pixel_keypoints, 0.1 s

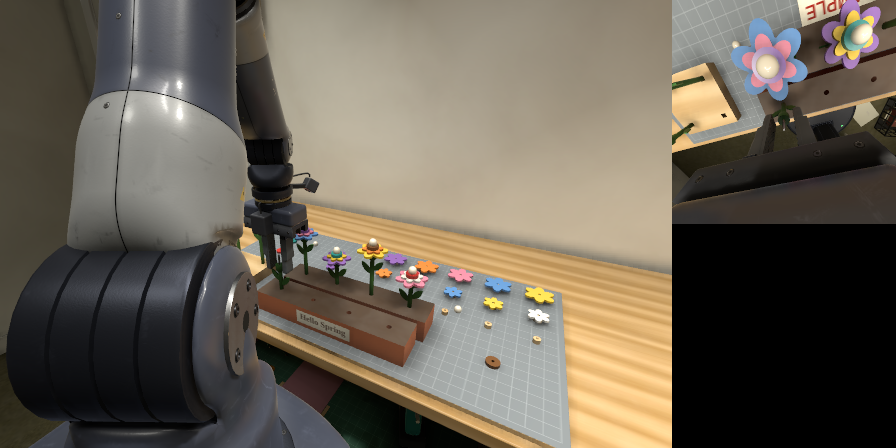R -107 75 627, 2 92 39, 86 18 -47, 28. Base. Camera 421, -1 -92 -39

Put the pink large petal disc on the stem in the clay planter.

R437468500433553500453562500
